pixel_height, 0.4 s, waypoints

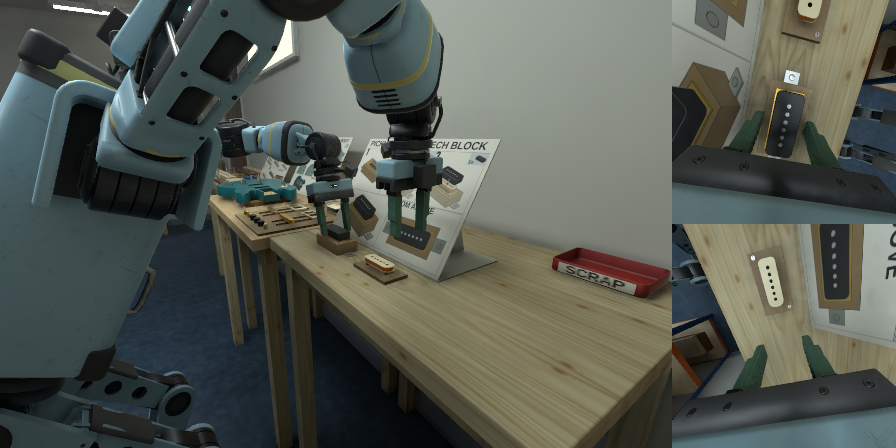R 126 166 540, 1 100 0, 86 -1 51, 50. L -7 234 765, 12 97 -22, -87 0 -50, 57. Base. Camera 285, -1 28 96, 100 3 0

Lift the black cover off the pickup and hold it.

R408226119 L335228050500499500443 B500500500
